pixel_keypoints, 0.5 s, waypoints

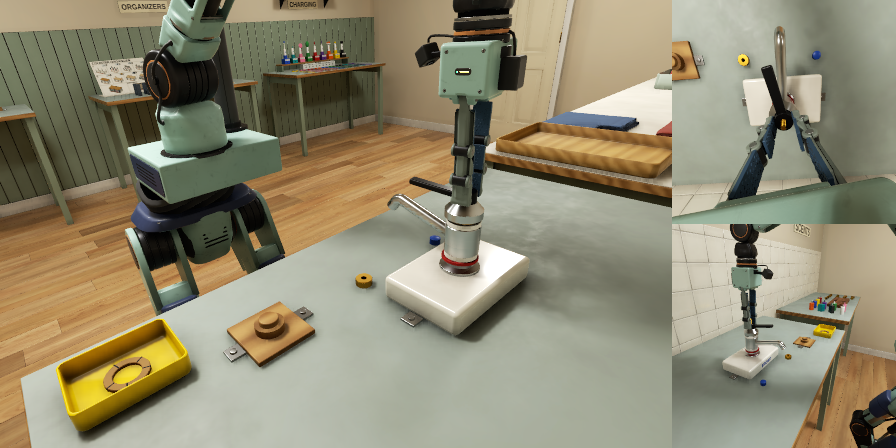R 182 -54 541, 6 90 44, 61 -38 69, 29. Base. Camera 374, -6 -90 -44

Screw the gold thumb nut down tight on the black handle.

R637306501620452491638431509 B500500500
